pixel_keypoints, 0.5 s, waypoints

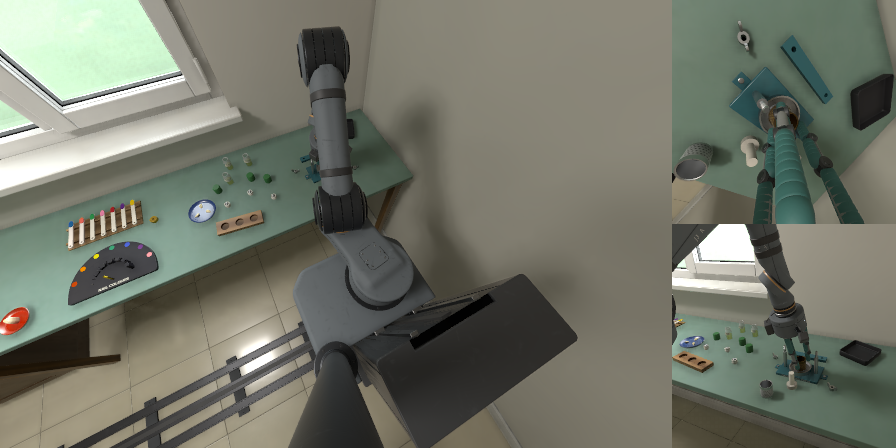R -47 -262 954, -3 17 99, -44 -89 14, 40. Base. Camera 800, 0 -44 -90

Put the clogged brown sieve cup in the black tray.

R488377480491406484486392482 B500500500
